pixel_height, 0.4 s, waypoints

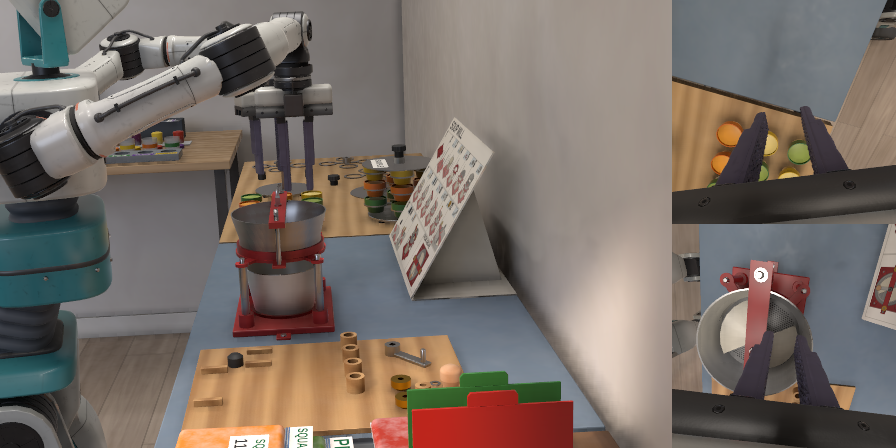R -80 342 1580, 0 100 1, 100 0 2, 26. L -160 393 1993, 1 100 0, -89 1 -45, 40. Base. Camera 571, -1 26 97, 100 4 0

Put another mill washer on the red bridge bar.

R337219191500499501500 L270166178 B500500500
